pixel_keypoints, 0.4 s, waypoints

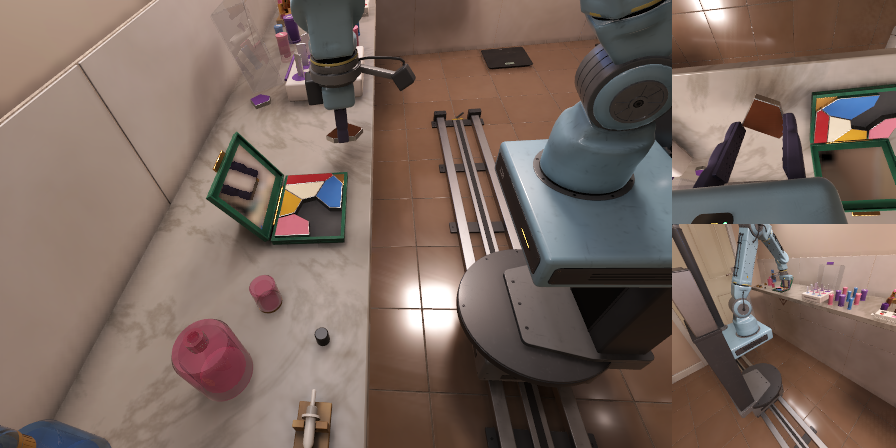R 10 -142 551, 11 68 73, 5 73 -68, 46. Base. Camera 1261, -12 -67 -74

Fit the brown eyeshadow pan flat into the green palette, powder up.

R488263450510368447486400471 B500500500
